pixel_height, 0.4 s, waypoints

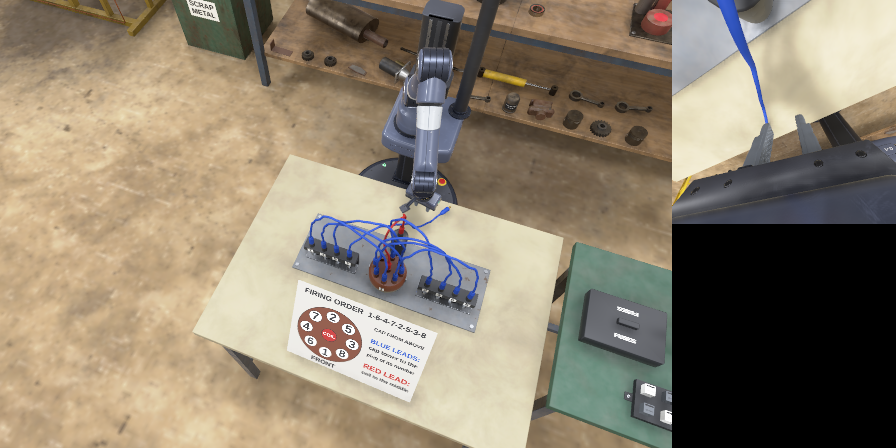R 265 1411 862, 13 97 20, -83 -1 55, 34. Base. Camera 1529, -3 87 49, 100 3 0

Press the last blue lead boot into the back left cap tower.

R443201102530531472500 B500500500
